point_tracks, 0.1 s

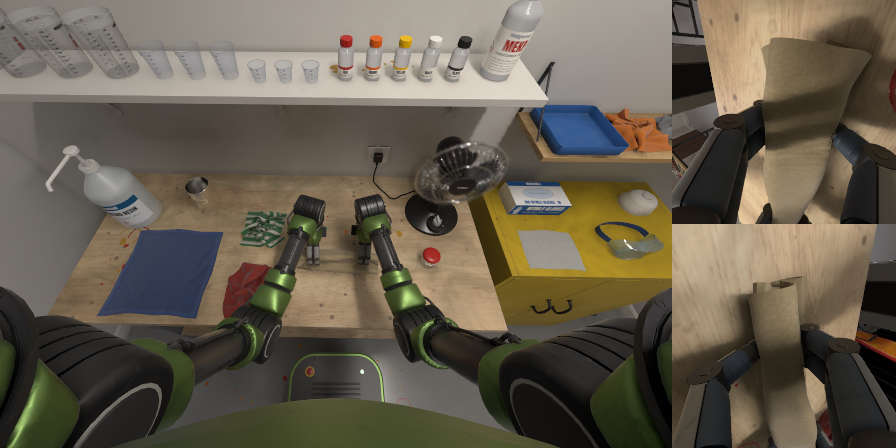R 94 127 896, -2 90 43, -4 43 -90, 9, tips 0 -20 144, 12 6 146, -12 6 146. L -75 131 888, -1 90 43, 3 -43 90, 26, tips 0 41 145, 12 -2 146, -12 -2 146. Base. Head 0 58. Camera 1770, 0 -53 -85
0: (364.3, 228.7, 0.845)
1: (361.6, 257.0, 0.909)
2: (362.1, 261.6, 0.884)
3: (0.000, -0.020, 0.144)
4: (0.012, 0.006, 0.146)
5: (-0.012, 0.006, 0.146)
10: (312.6, 229.8, 0.837)
11: (314.1, 257.1, 0.908)
12: (312.7, 264.4, 0.867)
13: (0.000, 0.041, 0.145)
14: (0.012, -0.002, 0.146)
15: (-0.012, -0.002, 0.146)
base: (0.000, 0.000, 0.000)
head: (0.001, 1.013)

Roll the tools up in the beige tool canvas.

0: (363.8, 222.7, 0.858)
1: (361.2, 251.4, 0.920)
2: (361.5, 254.5, 0.902)
3: (0.000, -0.013, 0.142)
4: (0.012, 0.000, 0.143)
5: (-0.012, -0.001, 0.143)
10: (312.9, 223.6, 0.849)
11: (314.2, 251.8, 0.915)
12: (313.3, 256.6, 0.888)
13: (0.000, 0.031, 0.144)
14: (0.012, 0.004, 0.143)
15: (-0.012, 0.004, 0.143)
